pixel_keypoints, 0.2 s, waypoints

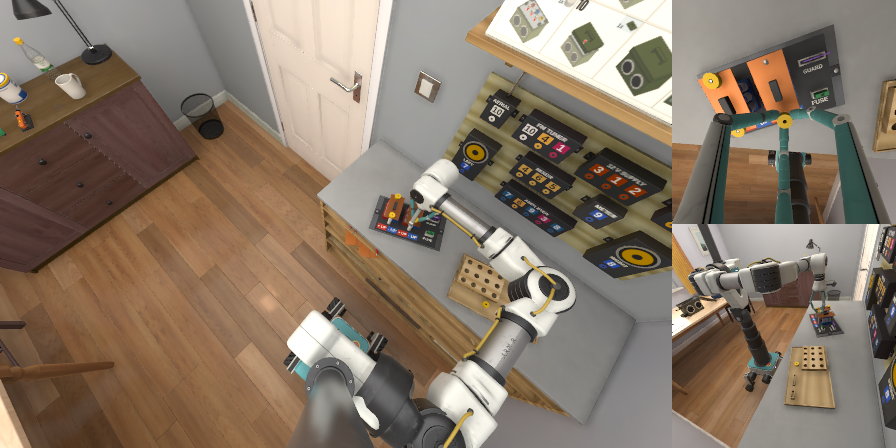R 306 -20 1027, 2 40 91, 37 85 -38, 18, tips 0 -14 199, 13 8 199, -14 8 199. Base. Camera 1044, 0 -40 -92

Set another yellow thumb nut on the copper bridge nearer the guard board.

R585470506576488502579496508t500508498i486494495m515493495 B500501500
